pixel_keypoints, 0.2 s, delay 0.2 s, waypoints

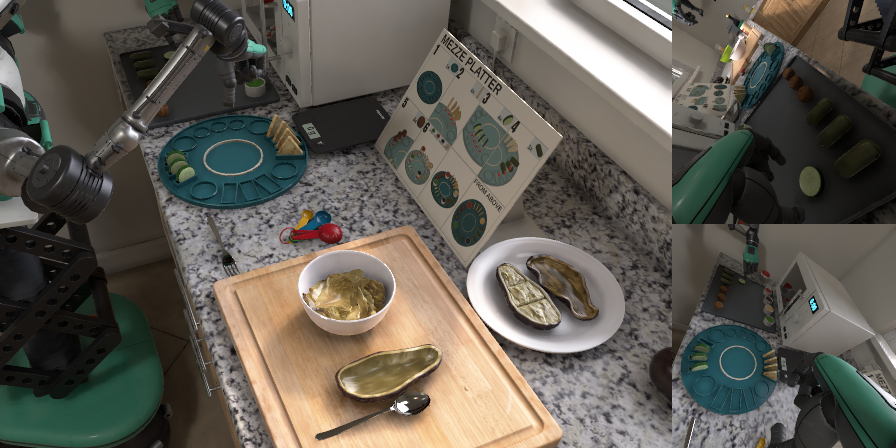R -177 -227 1264, 0 74 67, 12 -67 74, 29, tips 16 16 107, 16 78 108, 6 43 75, -10 41 66, -21 39 59. L -440 -492 1895, 24 65 72, -39 -61 69, 35, tips 15 -12 125, 15 -81 126, 7 -44 74, -10 -40 66, -21 -39 60. Base. Camera 973, 0 -74 -67

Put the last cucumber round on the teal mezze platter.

R393213500396317501403297498t500501500m500500500r500500499l500500500 L309170501331218502336233502t500501500i500500500m500500500r500500500l500500499 B500500500
